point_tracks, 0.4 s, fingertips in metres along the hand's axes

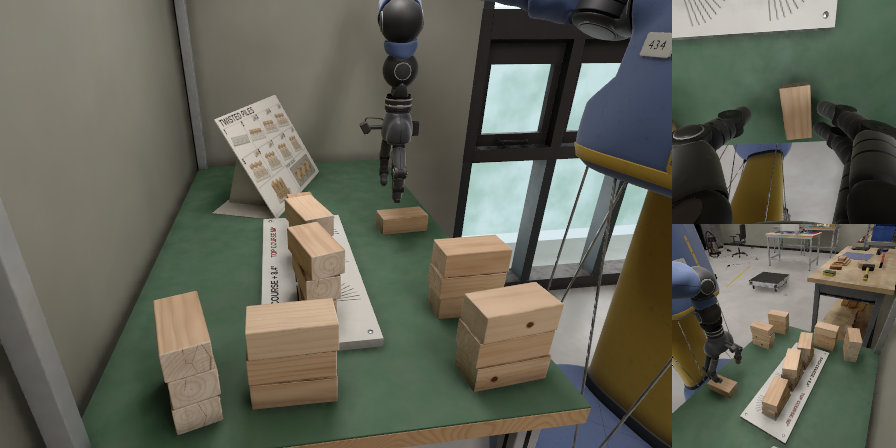R 139 -94 1024, 0 91 43, -3 -43 90, 85, tips 0 -55 177, 15 53 178, -15 53 178. Base. Camera 486, 0 -90 -43
0: (395.4, 134.9, 0.973)
1: (395.9, 192.1, 0.976)
2: (389.3, 177.1, 1.071)
3 thumb: (0.000, -0.055, 0.177)
4 index: (0.015, 0.053, 0.178)
5 middle: (-0.015, 0.053, 0.178)
base: (0.000, 0.000, 0.000)

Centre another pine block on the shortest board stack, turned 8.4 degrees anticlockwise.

0: (405.2, 144.8, 1.010)
1: (409.4, 199.6, 1.015)
2: (395.1, 184.6, 1.108)
5 middle: (-0.015, 0.054, 0.178)
